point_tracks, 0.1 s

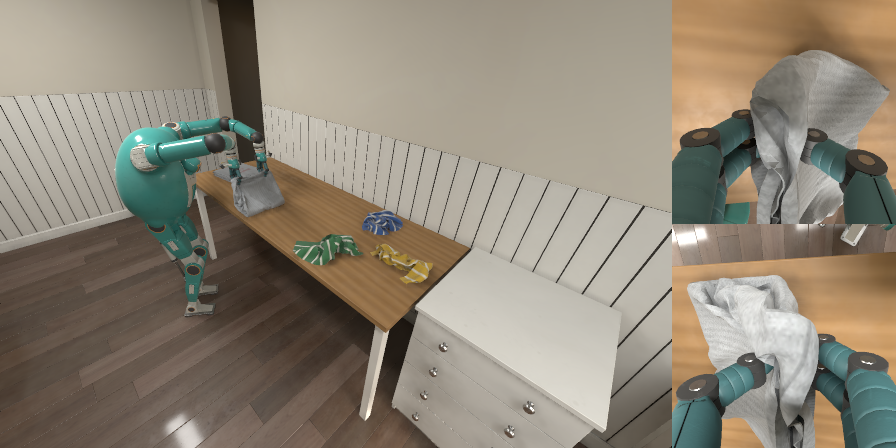R -599 -254 1712, 6 89 45, -71 -28 65, 4, tips 0 -11 144, 12 10 145, -12 10 145. L -468 -322 1832, 7 89 45, 71 27 -65, 2, tips 0 8 144, 12 -11 146, -12 -11 146. Base. Camera 1666, 5 -85 -52
0: (232.5, 162.1, 1.658)
1: (237.9, 181.9, 1.704)
2: (236.0, 181.2, 1.720)
3: (0.000, -0.011, 0.144)
4: (0.012, 0.010, 0.145)
5: (-0.012, 0.010, 0.145)
10: (259.9, 155.4, 1.778)
11: (264.4, 174.0, 1.825)
12: (262.5, 173.5, 1.839)
13: (0.000, 0.008, 0.144)
14: (0.012, -0.011, 0.146)
15: (-0.012, -0.011, 0.146)
base: (0.000, 0.000, 0.000)

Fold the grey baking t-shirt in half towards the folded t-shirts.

0: (231.4, 164.0, 1.679)
1: (236.6, 183.4, 1.725)
2: (235.0, 182.8, 1.738)
3: (0.000, 0.005, 0.135)
4: (0.012, -0.002, 0.140)
5: (-0.012, -0.003, 0.140)
10: (258.7, 157.0, 1.799)
11: (262.9, 175.4, 1.846)
12: (261.2, 174.9, 1.859)
13: (0.000, -0.008, 0.135)
14: (0.012, 0.003, 0.140)
15: (-0.012, 0.004, 0.140)
